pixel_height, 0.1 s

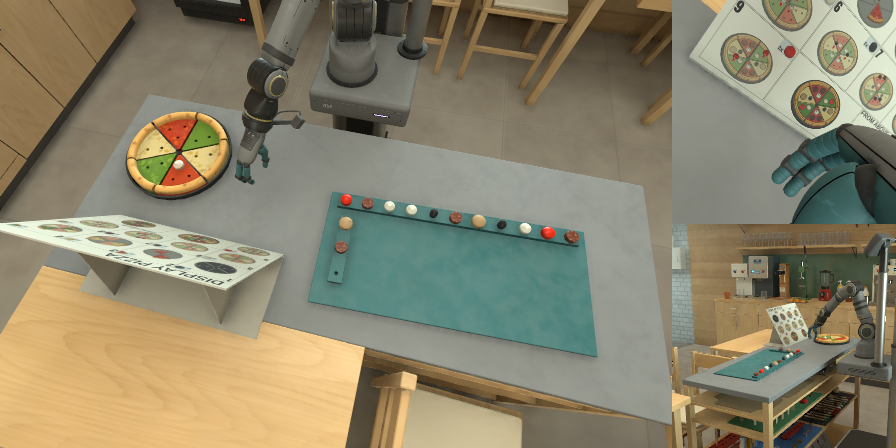R -193 693 455, 0 100 0, -59 0 -81, 40, tips 13 13 105, 18 65 106, 3 65 106. Base. Camera 763, -1 91 42, 100 1 0

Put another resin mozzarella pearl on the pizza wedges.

R287177070500494500501t500500500i500500500m500500500 B500500500
